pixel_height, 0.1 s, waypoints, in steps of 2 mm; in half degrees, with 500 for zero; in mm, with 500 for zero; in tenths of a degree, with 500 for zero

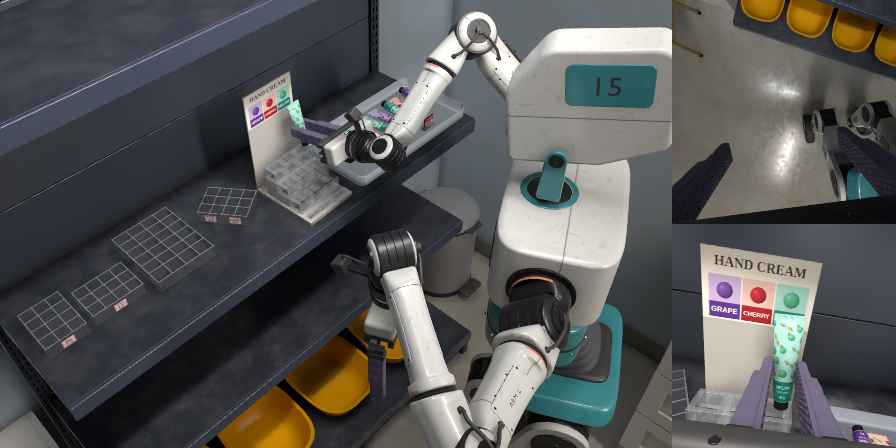R -119 928 1261, -72 21 66, 68 0 74, 27. L 49 973 664, 0 100 0, 33 0 94, 128. Base. Camera 2079, -3 70 71, 100 4 0

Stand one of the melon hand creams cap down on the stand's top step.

R299128573503500503490 L389356553 B500500500
